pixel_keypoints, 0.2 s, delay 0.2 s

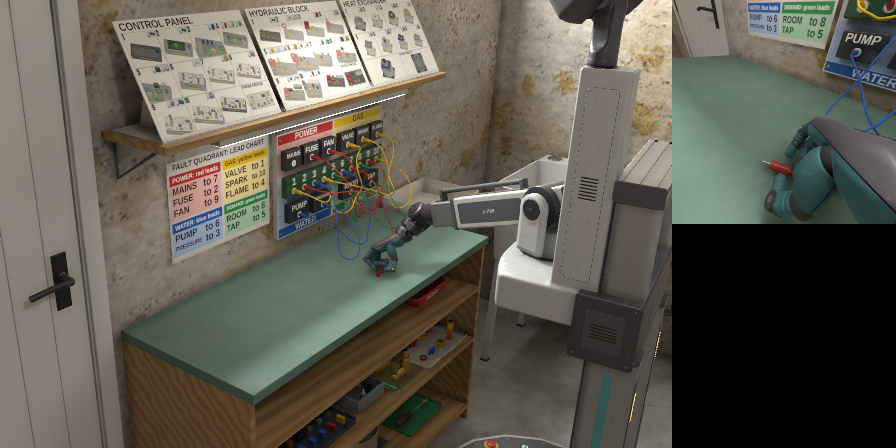R 140 157 2373, -13 98 -14, -96 -9 25, 10, tips 17 26 104, 18 67 105, 6 36 87, -8 31 78, -18 32 70. Base. Camera 1027, 2 -93 -37

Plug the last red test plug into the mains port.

R546521501545575501538575500t500505498i500495498m500500498r500500499l501500500 B500500500
